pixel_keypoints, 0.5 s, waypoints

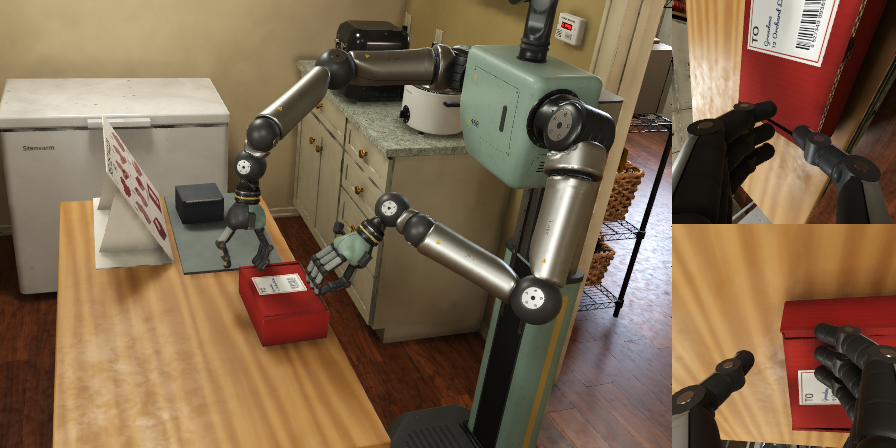R -221 89 1706, -10 96 25, 93 0 37, 56, tips 0 -37 145, 23 36 146, 0 36 147, -23 37 147. L -34 138 1597, -67 73 13, 62 45 64, 16, tips 0 17 145, 23 -16 146, 0 -16 147, -23 -15 146. Base. Camera 1821, 9 -89 -45

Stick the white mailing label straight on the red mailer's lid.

R413482494392555494426555496t500499500i500500502m500500499r500500500 L526553499487609488481599490t500500500i500501500m500502500r500501500 B500500500
